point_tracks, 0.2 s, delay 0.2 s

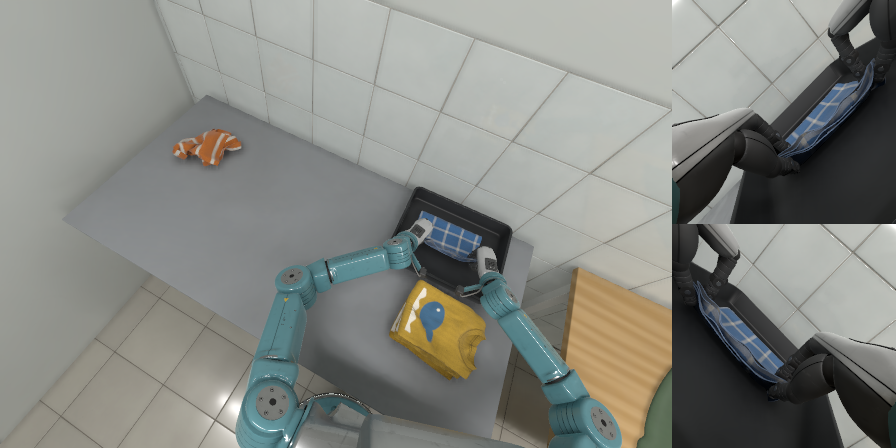R 433 110 974, 4 8 100, 26 -96 7, 1, tips 15 33 126, 21 49 125, 4 50 126. L 275 34 1001, 20 16 97, -60 80 -1, 0, tips 15 -34 126, 22 -50 125, 4 -49 126. Base. Camera 1692, 7 -47 -88
0: (488.4, 258.6, 0.855)
1: (470.2, 260.7, 0.973)
2: (471.8, 254.2, 0.975)
3: (0.015, 0.033, 0.126)
4: (0.021, 0.049, 0.125)
5: (0.004, 0.050, 0.126)
10: (422.0, 228.3, 0.885)
11: (417.2, 236.0, 1.001)
12: (420.9, 231.0, 1.001)
13: (0.015, -0.034, 0.126)
14: (0.022, -0.050, 0.125)
15: (0.004, -0.049, 0.126)
base: (0.000, 0.000, 0.000)

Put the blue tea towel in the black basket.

0: (487.9, 259.7, 0.855)
1: (469.9, 261.5, 0.973)
2: (471.3, 255.4, 0.975)
3: (0.016, 0.048, 0.122)
4: (0.020, 0.042, 0.123)
5: (0.004, 0.046, 0.124)
10: (421.9, 229.1, 0.885)
11: (416.8, 236.8, 1.001)
12: (420.4, 231.9, 1.002)
13: (0.016, -0.050, 0.122)
14: (0.020, -0.043, 0.123)
15: (0.004, -0.045, 0.124)
